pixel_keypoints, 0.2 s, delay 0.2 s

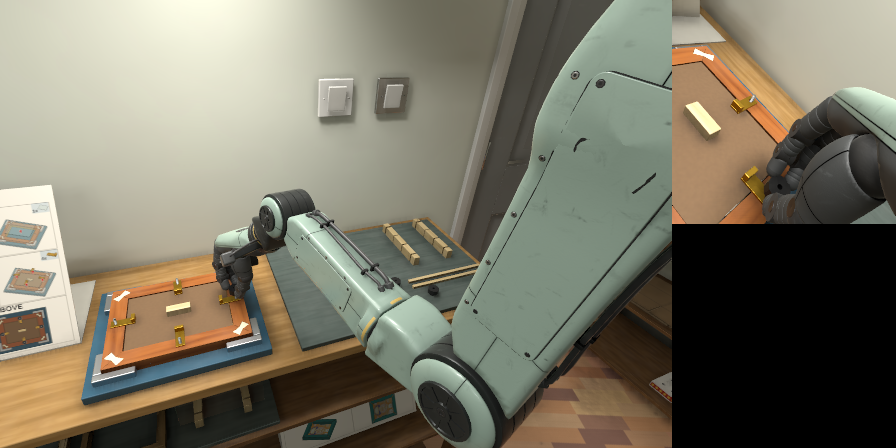R -204 125 753, -15 84 52, -67 -47 58, 15, tips 20 40 148, 31 74 150, 8 73 150, -13 51 67. Base. Camera 588, 5 -85 -52

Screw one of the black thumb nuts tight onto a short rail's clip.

R400523504402599510397589500t500516495i498491497m500492497r500499501 B500500500
